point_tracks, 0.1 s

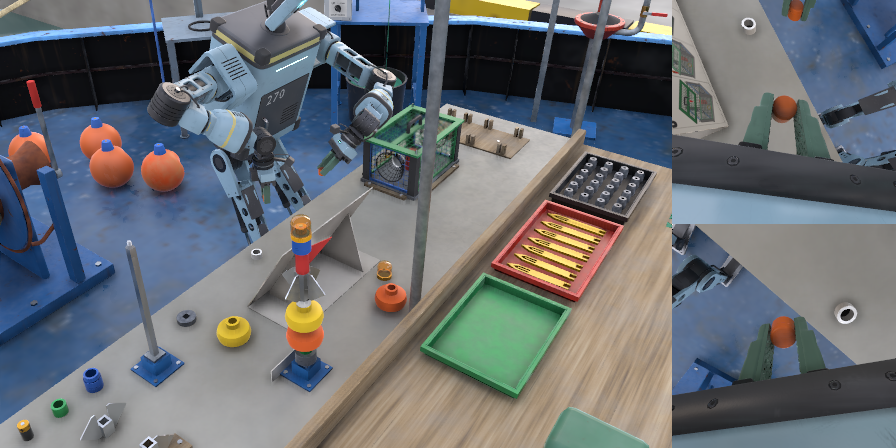R -229 -87 2113, 0 81 59, 32 56 -77, 23. L -43 -179 2124, -67 71 23, -31 -55 78, 23. Base. Camera 1300, 0 -82 -58
0: (262.7, 164.8, 2.043)
1: (263.5, 193.0, 2.130)
2: (266.5, 199.8, 2.097)
10: (346.4, 141.6, 2.096)
11: (320.0, 165.4, 2.140)
12: (323.9, 171.6, 2.107)
base: (0.000, 0.000, 0.000)

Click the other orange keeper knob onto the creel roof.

0: (262.7, 164.9, 2.043)
1: (264.3, 194.8, 2.121)
2: (265.8, 198.1, 2.105)
10: (346.5, 141.7, 2.096)
11: (321.1, 167.1, 2.132)
12: (322.9, 170.0, 2.116)
base: (0.000, 0.029, 0.000)
